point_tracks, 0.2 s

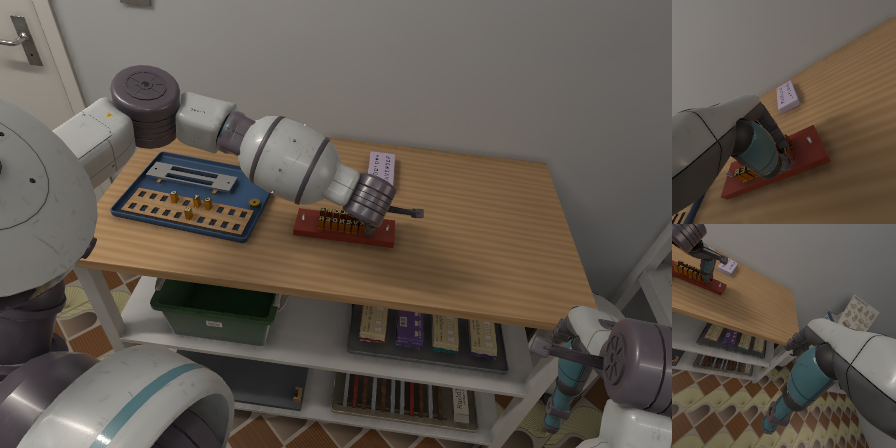R 318 216 662, -6 72 69, 43 -60 67, 119, tips 21 -13 152, 30 130 154, 6 130 155. L 81 -3 1129, -3 61 79, -2 79 -61, 2, tips 21 -42 153, 24 -72 155, 9 -56 78. Base. Camera 831, 6 -72 -69
0: (596.8, 326.8, 0.579)
1: (553.0, 417.9, 0.615)
2: (563.9, 337.1, 0.708)
3: (0.021, -0.013, 0.152)
4: (0.030, 0.130, 0.154)
5: (0.006, 0.130, 0.155)
10: (373.1, 188.9, 1.034)
11: (368.5, 225.4, 1.122)
12: (368.3, 218.3, 1.136)
13: (0.021, -0.042, 0.153)
14: (0.024, -0.072, 0.155)
15: (0.009, -0.056, 0.078)
base: (0.000, 0.000, 0.000)

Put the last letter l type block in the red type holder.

0: (596.5, 327.2, 0.579)
1: (552.7, 418.2, 0.616)
2: (563.7, 337.3, 0.709)
10: (372.6, 191.1, 1.037)
11: (368.0, 227.0, 1.126)
12: (367.9, 220.5, 1.138)
13: (0.023, -0.059, 0.148)
14: (0.027, -0.055, 0.148)
